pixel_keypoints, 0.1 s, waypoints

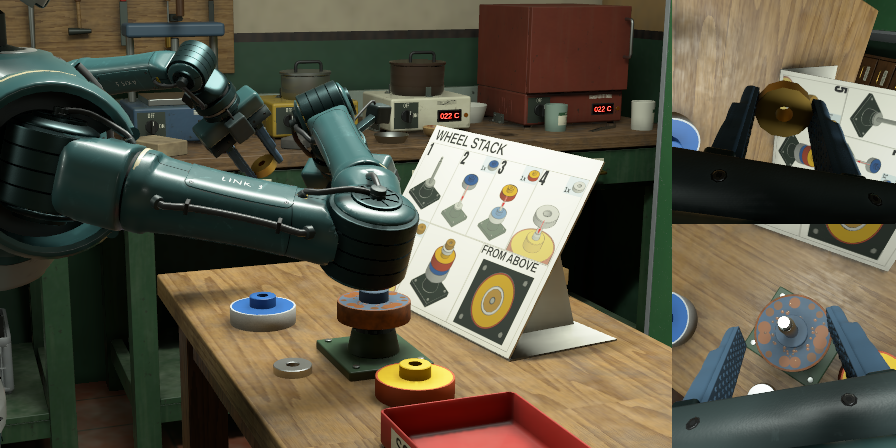R 45 5 1439, 28 66 70, 89 9 -45, 66. L -117 -95 1747, 48 68 56, 76 -63 12, 40. Base. Camera 513, 0 -98 -22

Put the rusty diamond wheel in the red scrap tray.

R513478518509562517567573518 L387328500432404499422416501 B500500500
